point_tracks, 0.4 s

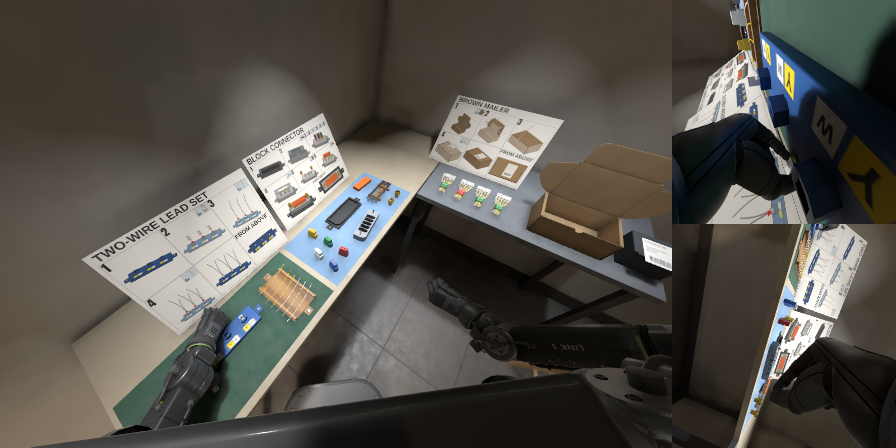R 292 175 653, 17 -38 91, -97 -20 10, 0, tips 13 33 104, 14 43 105, 5 37 61, -8 34 54, -18 33 49. L -370 279 657, -68 6 73, -51 68 -53, 10, tips 12 -23 104, 13 -55 105, 5 -37 62, -8 -34 55, -18 -33 50. Base. Camera 695, 0 -63 -77
0: (446.7, 314.0, 0.544)
1: (438.6, 283.9, 0.652)
2: (431.6, 282.3, 0.654)
3: (0.013, 0.033, 0.104)
4: (0.014, 0.043, 0.105)
5: (0.005, 0.037, 0.061)
6: (-0.008, 0.034, 0.054)
7: (-0.018, 0.033, 0.049)
10: (221.1, 330.1, 0.569)
11: (204.5, 323.0, 0.649)
12: (212.8, 313.7, 0.665)
13: (0.012, -0.023, 0.104)
14: (0.013, -0.055, 0.105)
15: (0.005, -0.037, 0.062)
16: (-0.008, -0.034, 0.055)
17: (-0.018, -0.033, 0.050)
base: (0.000, 0.000, 0.000)

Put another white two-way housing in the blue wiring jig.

3: (0.013, 0.034, 0.104)
4: (0.014, 0.041, 0.104)
7: (-0.017, 0.033, 0.050)
10: (221.1, 330.0, 0.569)
11: (205.9, 321.4, 0.651)
12: (211.4, 315.2, 0.662)
13: (0.013, -0.030, 0.104)
14: (0.013, -0.046, 0.106)
15: (0.005, -0.036, 0.061)
